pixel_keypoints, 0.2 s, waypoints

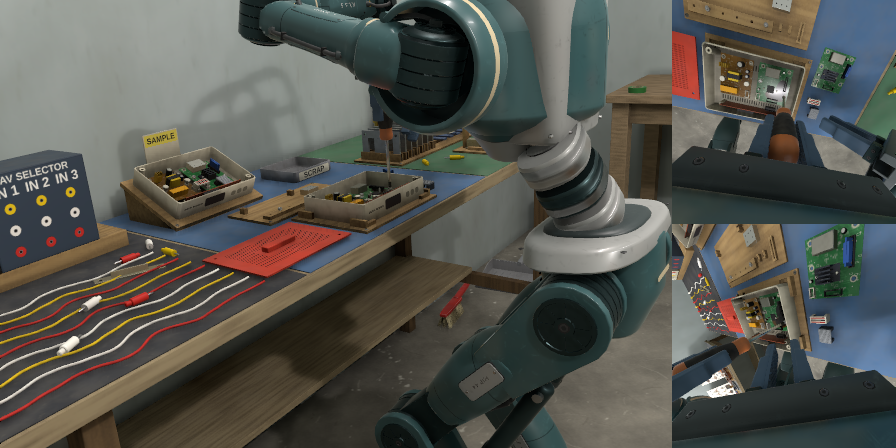R 158 -194 1371, -35 90 -26, 52 41 75, 19. L 95 -221 1293, 9 95 30, 62 -29 73, 29. Base. Camera 376, -8 -95 -31

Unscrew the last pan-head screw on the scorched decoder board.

R590290500569355500577369500 L541244499547335492545337505 B500500500
